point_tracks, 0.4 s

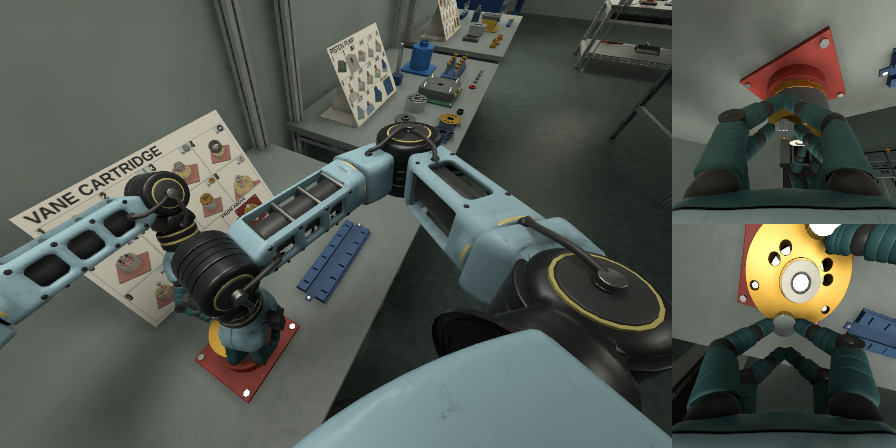R -123 193 440, 0 65 76, 20 -75 63, 17, tips 19 -16 130, 19 17 130, -19 6 130, -19 -4 131. L -224 150 488, 21 89 40, 89 -35 29, 0, tips 19 4 129, 19 -5 130, -19 -16 130, -19 18 131. Base. Camera 574, 0 -65 -76
0: (242.7, 309.4, 0.348)
1: (257.6, 349.5, 0.428)
2: (266.0, 326.7, 0.452)
3: (0.019, -0.016, 0.130)
4: (0.019, 0.017, 0.130)
5: (-0.019, 0.006, 0.130)
6: (-0.019, -0.004, 0.131)
10: (186.1, 249.0, 0.440)
11: (220.2, 301.4, 0.491)
12: (209.2, 306.1, 0.486)
13: (0.019, 0.004, 0.129)
14: (0.019, -0.005, 0.130)
15: (-0.019, -0.016, 0.130)
16: (-0.019, 0.018, 0.131)
base: (0.000, 0.000, 0.000)

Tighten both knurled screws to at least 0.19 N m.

0: (242.5, 309.4, 0.348)
1: (259.1, 344.6, 0.432)
2: (264.2, 330.9, 0.447)
3: (0.019, 0.007, 0.119)
4: (0.013, -0.019, 0.107)
5: (-0.019, -0.027, 0.105)
6: (-0.019, 0.030, 0.104)
10: (195.8, 246.4, 0.443)
11: (222.9, 301.7, 0.491)
12: (211.4, 304.6, 0.487)
13: (0.019, -0.018, 0.115)
14: (0.019, 0.029, 0.105)
15: (-0.019, 0.021, 0.108)
16: (-0.019, -0.020, 0.108)
